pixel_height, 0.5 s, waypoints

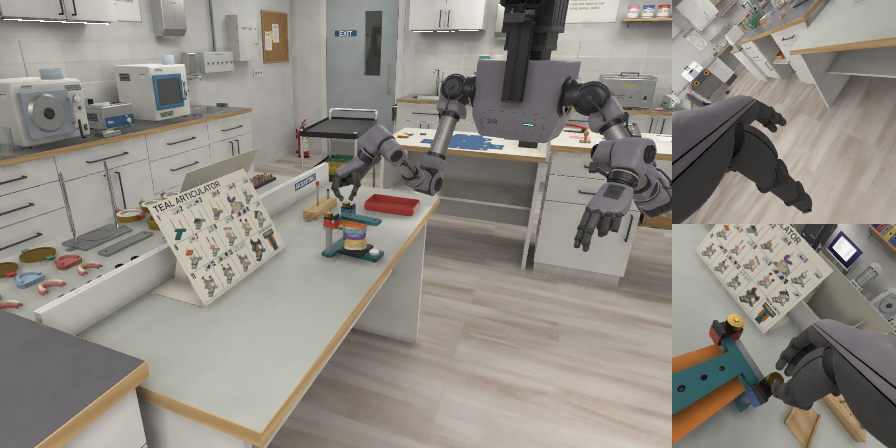R 35 477 1440, -2 100 0, -100 -2 6, 16, tips 15 33 123, 22 64 124, 5 64 125, -12 42 61, -27 39 55. L 620 436 998, 0 100 0, 76 0 65, 96, tips 15 10 124, 26 -103 125, 5 -104 125, -11 -40 66, -27 -37 59. Base. Camera 650, 0 37 93, 100 0 0

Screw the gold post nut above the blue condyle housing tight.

R346196173500382500508t500495501i501502501m500502500r500499505l500499504 L591237214t500500500i500500500m500500500r500500500l500500500 B500500500
